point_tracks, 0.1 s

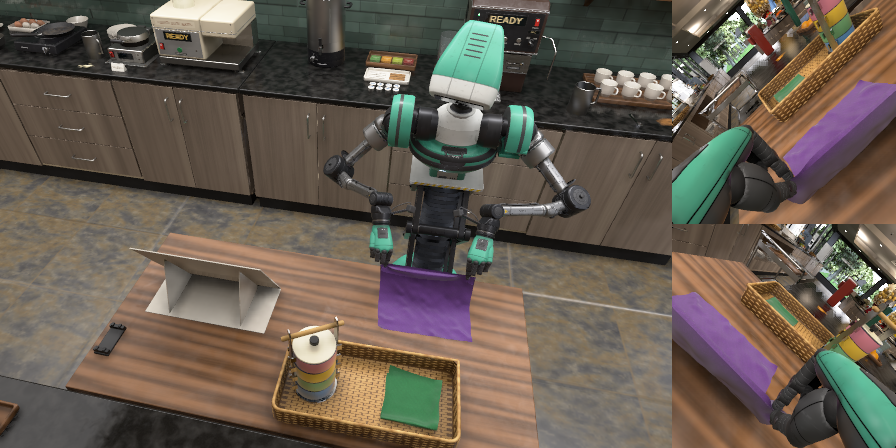R 165 137 1605, -1 84 54, 1 54 -84, 0, tips 14 32 124, 18 45 124, 6 45 62, -10 43 56, -22 42 51. L 439 169 1565, -8 84 54, 37 -48 80, 0, tips 14 -39 125, 16 -53 126, 6 -45 63, -10 -43 56, -22 -42 51. Base. Camera 2103, 1 -74 -67
0: (386.2, 234.1, 1.540)
1: (383.5, 261.5, 1.614)
2: (384.0, 265.2, 1.597)
3: (0.014, 0.032, 0.124)
4: (0.018, 0.045, 0.124)
5: (0.006, 0.045, 0.062)
6: (-0.010, 0.043, 0.056)
7: (-0.022, 0.042, 0.051)
10: (476.4, 244.4, 1.500)
11: (468.3, 272.3, 1.573)
12: (467.4, 275.7, 1.557)
13: (0.014, -0.039, 0.125)
14: (0.016, -0.053, 0.126)
15: (0.006, -0.045, 0.063)
16: (-0.010, -0.043, 0.056)
17: (-0.022, -0.042, 0.051)
base: (0.000, 0.000, 0.000)

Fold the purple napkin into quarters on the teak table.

0: (385.7, 235.4, 1.539)
1: (383.2, 263.1, 1.611)
2: (383.8, 266.7, 1.594)
3: (0.017, 0.052, 0.118)
4: (0.021, 0.028, 0.114)
5: (0.006, 0.045, 0.063)
6: (-0.011, 0.043, 0.056)
7: (-0.021, 0.041, 0.052)
10: (476.6, 245.7, 1.499)
11: (468.4, 273.8, 1.571)
12: (467.5, 277.1, 1.555)
13: (0.018, -0.062, 0.116)
14: (0.021, -0.030, 0.116)
17: (-0.021, -0.041, 0.052)
